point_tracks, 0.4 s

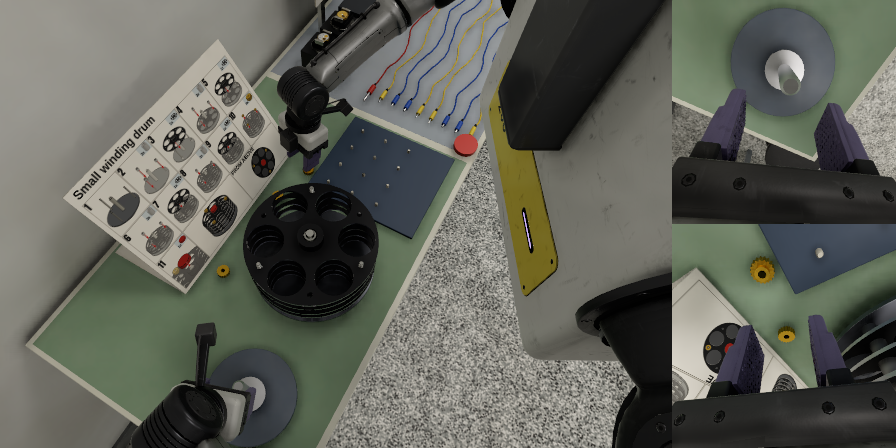R -71 -146 959, -6 53 85, 69 64 -34, 42. L -166 261 674, 7 17 98, 98 16 -9, 62. Base. Camera 880, -1 -46 -89
0: (302.1, 114.0, 0.857)
1: (292.4, 146.6, 0.970)
2: (311.8, 163.6, 0.948)
10: (194.7, 417.1, 0.556)
11: (250.9, 401.6, 0.670)
12: (198.5, 390.9, 0.677)
base: (0.000, 0.000, 0.000)

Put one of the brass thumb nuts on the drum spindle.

0: (298.2, 110.7, 0.884)
1: (287.6, 151.3, 0.985)
2: (315.4, 154.7, 0.980)
10: (194.7, 417.3, 0.555)
11: (251.0, 401.8, 0.670)
12: (198.5, 391.1, 0.677)
